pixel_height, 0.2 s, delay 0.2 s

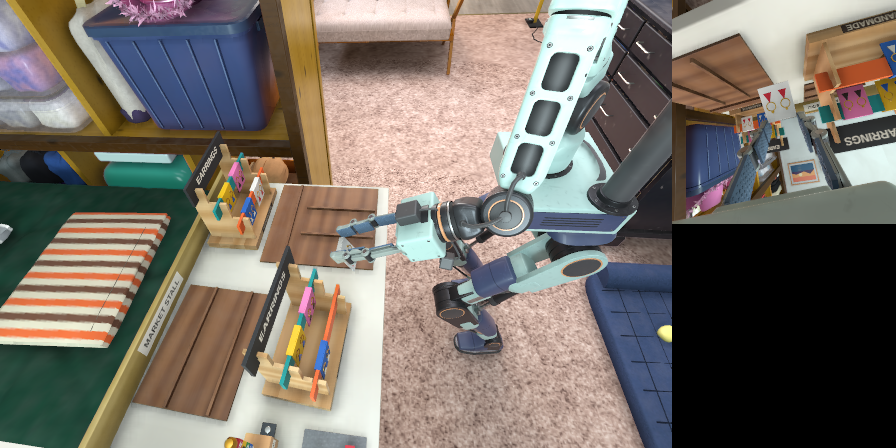R -17 508 370, -85 50 19, -20 3 -98, 47. Base. Camera 642, -5 77 63, 100 7 0

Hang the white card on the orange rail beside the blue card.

R355286138505500535498 B500500500
